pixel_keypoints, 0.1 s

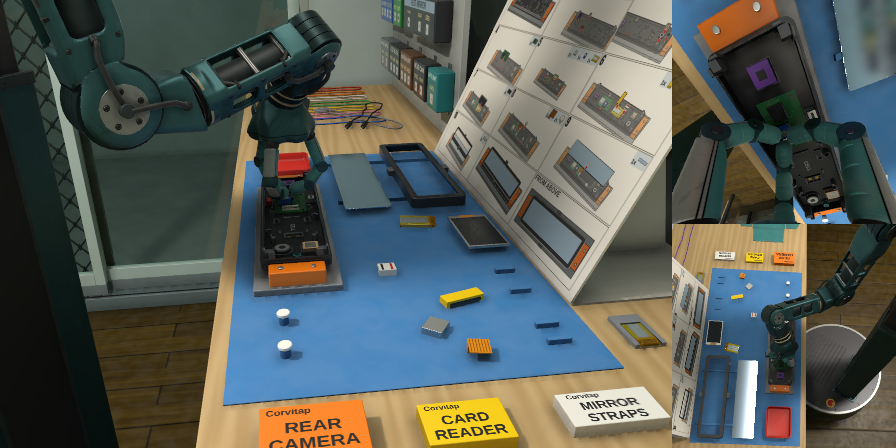R -77 -44 901, 2 91 41, 69 29 -67, 9, tips 0 -13 136, 11 7 136, -10 6 136. Base. Camera 370, -2 -91 -41

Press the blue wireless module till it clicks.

R444343499444455496453460503t500504500i496498500m504498500 B500500500
